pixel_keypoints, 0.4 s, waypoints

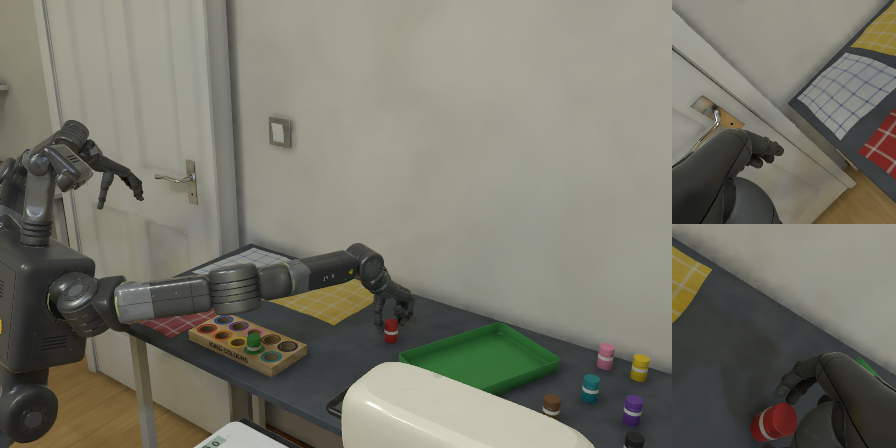R 132 240 1602, 0 94 34, 78 -22 59, 48, tips 15 15 124, 24 78 125, 7 78 125, -10 41 66, -21 39 59. L -606 -65 1863, 0 94 35, -74 23 -63, 96, tips 15 12 123, 21 -106 124, 4 -106 125, -13 -107 122, -28 -104 102. Base. Camera 831, 0 -94 -35

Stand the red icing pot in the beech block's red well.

R555579500545652502561641498t500505500i500493500m500493500r500500500l501500500 L280402500
